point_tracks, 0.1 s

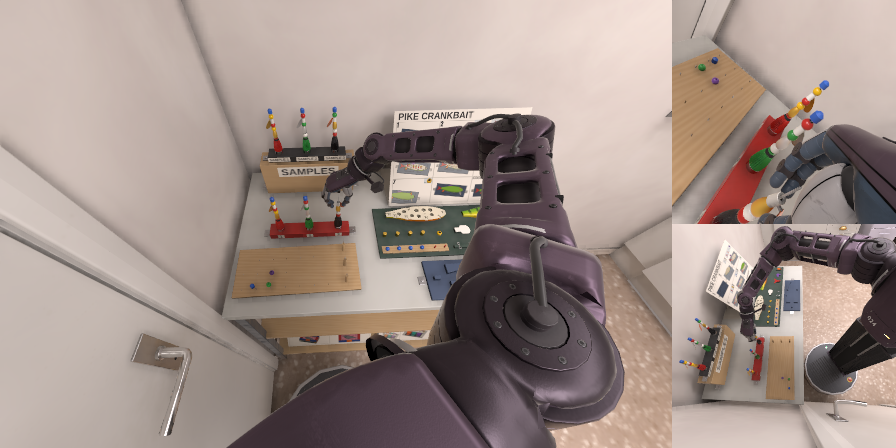R 5 -59 704, 0 59 81, -100 -1 1, 21, tips 13 23 104, 19 56 105, 5 56 105, -8 34 55, -18 33 50. Base. Head -34 54. Camera 669, 0 -59 -81
0: (336.9, 170.0, 0.607)
1: (343.9, 202.2, 0.704)
2: (329.6, 202.1, 0.704)
3: (0.013, 0.023, 0.104)
4: (0.019, 0.056, 0.105)
5: (0.005, 0.056, 0.105)
6: (-0.008, 0.034, 0.055)
7: (-0.018, 0.033, 0.050)
base: (0.000, 0.000, 0.000)
head: (-0.592, 0.942)

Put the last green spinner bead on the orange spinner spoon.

0: (334.7, 167.9, 0.612)
1: (341.9, 200.2, 0.709)
2: (327.7, 200.1, 0.710)
4: (0.019, 0.055, 0.105)
5: (0.005, 0.056, 0.106)
6: (-0.008, 0.033, 0.055)
7: (-0.018, 0.033, 0.049)
